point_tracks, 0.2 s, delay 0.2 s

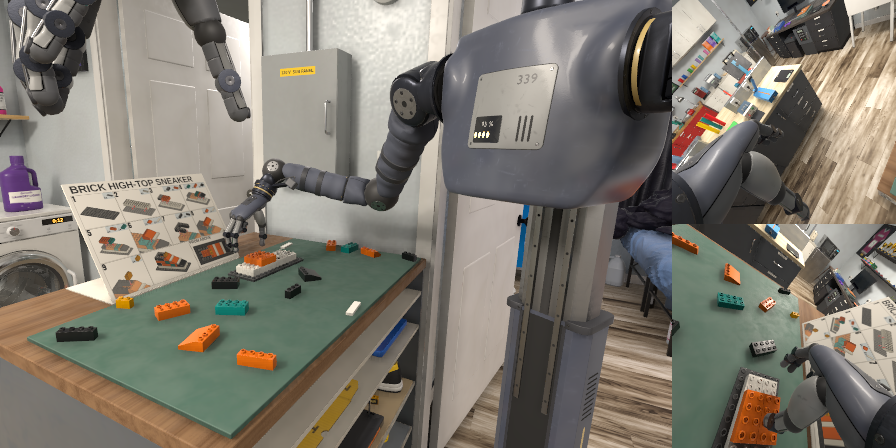R -241 56 1049, -1 98 21, -72 13 -69, 72, tips 15 3 125, 24 90 125, 6 90 125, -10 40 66, -22 39 60. L -125 -86 264, -2 98 21, 84 -10 54, 96, tips 15 12 123, 21 -106 124, 4 -106 125, -13 -107 122, -28 -104 102. Base. Camera 371, 2 -98 -21
0: (245.9, 200.2, 1.024)
1: (261.6, 240.7, 1.080)
2: (232.5, 246.4, 1.018)
3: (0.015, 0.003, 0.125)
4: (0.024, 0.090, 0.125)
5: (0.006, 0.090, 0.125)
6: (-0.010, 0.040, 0.066)
7: (-0.022, 0.039, 0.060)
10: (137.5, -101.4, 0.239)
11: (235.5, 104.6, 0.295)
12: (49.5, 92.1, 0.233)
13: (0.015, 0.012, 0.123)
14: (0.021, -0.106, 0.124)
15: (0.004, -0.106, 0.125)
16: (-0.013, -0.107, 0.122)
17: (-0.028, -0.104, 0.102)
base: (0.000, 0.000, 0.000)

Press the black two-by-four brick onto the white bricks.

0: (229.2, 212.2, 0.957)
1: (249.5, 256.9, 0.994)
2: (212.8, 259.3, 0.970)
3: (0.015, 0.003, 0.124)
4: (0.024, 0.089, 0.125)
7: (-0.021, 0.039, 0.060)
10: (137.2, -101.8, 0.238)
11: (235.4, 104.8, 0.294)
12: (48.9, 92.3, 0.232)
